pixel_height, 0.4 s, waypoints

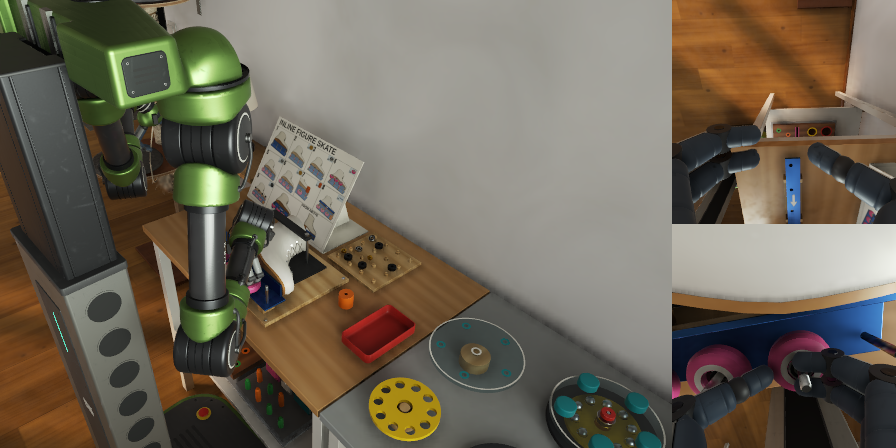R -209 889 1048, 0 100 0, 59 -1 -81, 16, tips 0 -17 130, 12 15 129, -12 15 129. L -567 778 1566, 0 100 -1, 83 0 55, 39, tips 0 28 129, 12 -27 131, -12 -27 131. Base. Camera 960, 2 56 83, 100 -3 0

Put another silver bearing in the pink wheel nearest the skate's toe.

R245268112500500501502t500500499i500502502m500502502 L157148182t500499500i500500500m500500500 B500500500
